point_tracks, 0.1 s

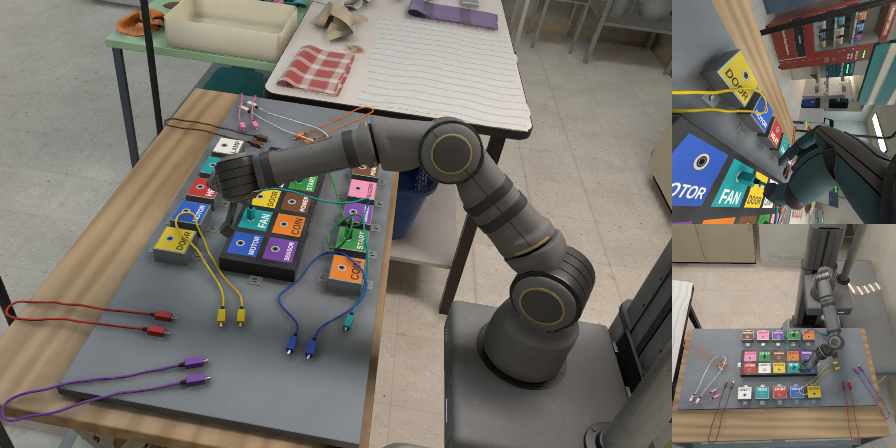R -183 -49 1064, 29 30 91, -80 -44 41, 16, tips 12 20 104, 12 60 105, 6 36 62. Base. Camera 780, 9 -77 -63
0: (206.2, 172.4, 0.955)
1: (245.0, 201.0, 1.057)
2: (231.1, 192.9, 1.072)
3: (0.012, 0.020, 0.104)
4: (0.012, 0.060, 0.105)
5: (0.006, 0.036, 0.062)
base: (0.000, 0.000, 0.000)

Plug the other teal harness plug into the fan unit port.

0: (208.6, 162.5, 0.932)
1: (249.3, 193.3, 1.033)
2: (232.0, 183.6, 1.050)
3: (0.013, 0.015, 0.104)
4: (0.012, 0.064, 0.105)
